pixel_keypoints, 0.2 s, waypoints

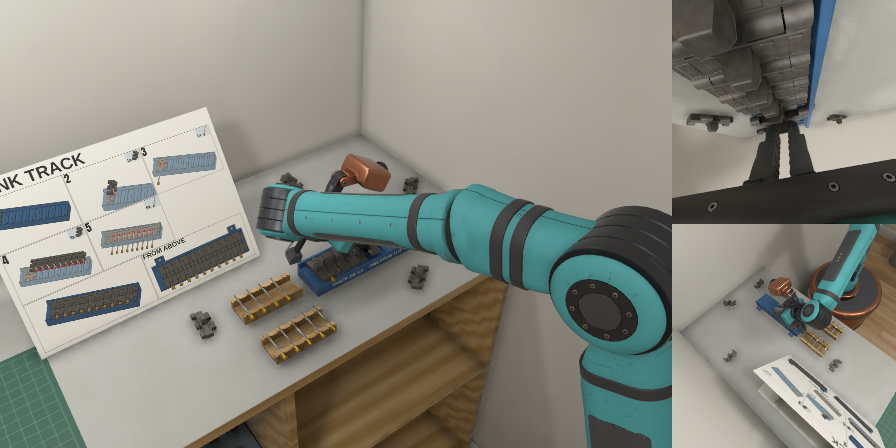R 60 22 1179, 65 18 74, -59 -51 63, 11. Camera 824, 0 -77 -64

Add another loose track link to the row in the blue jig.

R487503499531524502524515496
